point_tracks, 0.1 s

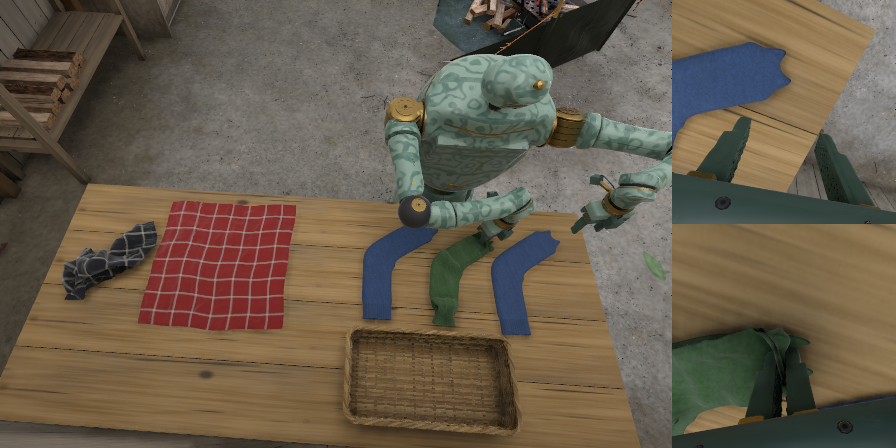R 479 53 1234, -12 52 84, 89 -32 33, 6. L 733 12 1114, -1 48 88, 100 -8 6, 60. Base. Camera 1900, 1 -48 -88
0: (501.1, 219.6, 1.133)
1: (480.0, 240.7, 1.230)
2: (486.1, 237.9, 1.239)
10: (612.6, 205.7, 1.009)
11: (599.1, 226.0, 1.117)
12: (572.7, 228.2, 1.112)
base: (0.000, 0.000, 0.000)

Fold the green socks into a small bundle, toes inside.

0: (500.4, 220.4, 1.136)
1: (479.2, 241.4, 1.233)
2: (485.4, 238.6, 1.241)
10: (612.5, 205.9, 1.009)
11: (599.0, 226.1, 1.117)
12: (572.7, 228.4, 1.112)
